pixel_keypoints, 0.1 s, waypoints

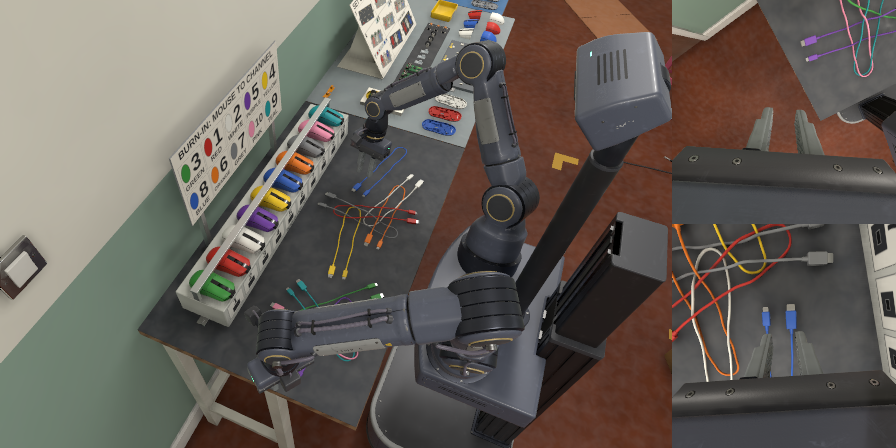R 89 -165 1542, -15 74 65, -81 -47 34, 26. L -104 300 971, -7 55 83, 85 -40 34, 26. Base. Camera 1187, 2 -61 -79

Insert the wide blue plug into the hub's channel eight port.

R530387525529439524517430524 L444699500456721500435739500 B500500500
